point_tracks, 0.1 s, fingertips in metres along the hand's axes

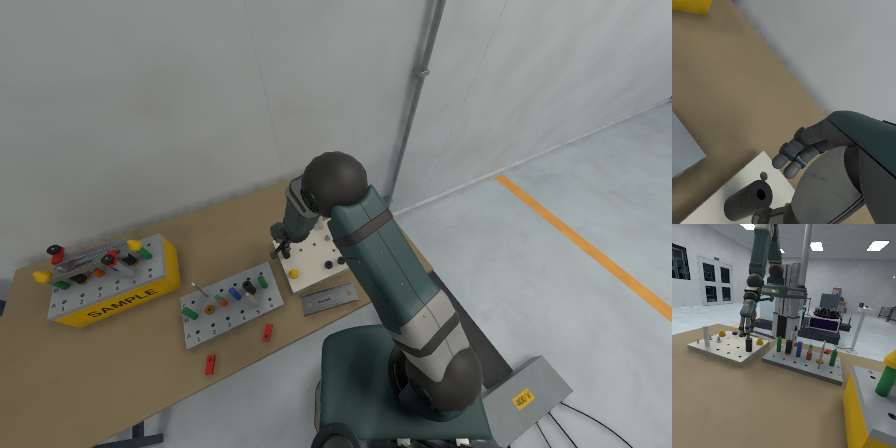R -196 75 911, 0 59 81, -63 -63 46, 42, tips 15 18 124, 24 75 126, 6 76 125. Base. Head 0 54. Camera 898, 0 -59 -81
0: (275.9, 224.3, 0.814)
1: (286.7, 248.8, 0.896)
2: (277.8, 237.7, 0.925)
3 thumb: (0.015, 0.018, 0.124)
4 index: (0.024, 0.075, 0.126)
5 middle: (0.006, 0.076, 0.125)
base: (0.000, 0.000, 0.000)
head: (0.000, 0.940)

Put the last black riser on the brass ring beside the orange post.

0: (276.6, 226.4, 0.823)
1: (287.3, 250.5, 0.906)
2: (278.3, 239.4, 0.935)
3 thumb: (0.015, 0.019, 0.124)
